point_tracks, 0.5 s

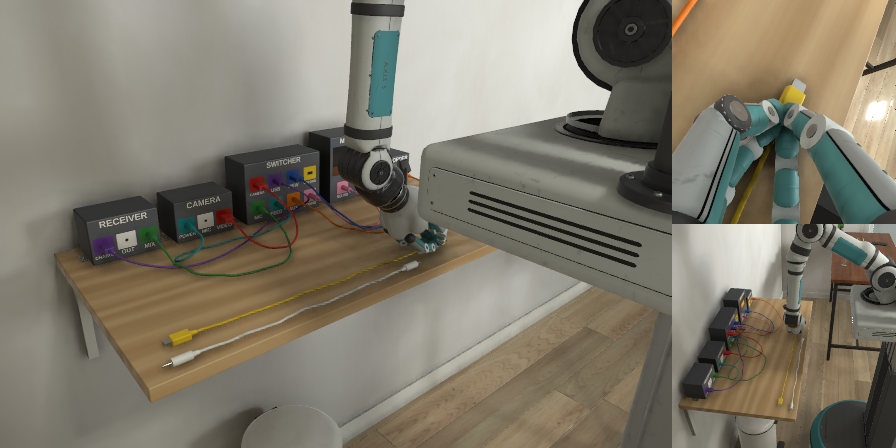R 184 31 990, 54 49 68, 42 54 -73, 7, tips 0 -13 148, 7 -3 150, 9 9 148, -3 8 147, -8 -6 147. Base. Camera 1336, 1 -93 -38
0: (401.5, 206.9, 0.908)
1: (425.9, 234.8, 0.999)
2: (433.5, 242.7, 0.980)
3: (0.000, -0.013, 0.148)
4: (0.007, -0.003, 0.150)
5: (0.009, 0.009, 0.148)
6: (-0.003, 0.008, 0.147)
7: (-0.008, -0.006, 0.147)
base: (0.000, 0.000, 0.000)

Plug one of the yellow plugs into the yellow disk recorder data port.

0: (402.3, 205.0, 0.907)
1: (427.6, 234.3, 0.996)
2: (433.3, 240.1, 0.981)
3: (0.000, -0.005, 0.144)
4: (-0.004, 0.002, 0.143)
5: (0.000, 0.000, 0.142)
6: (0.001, -0.001, 0.142)
7: (0.000, 0.000, 0.141)
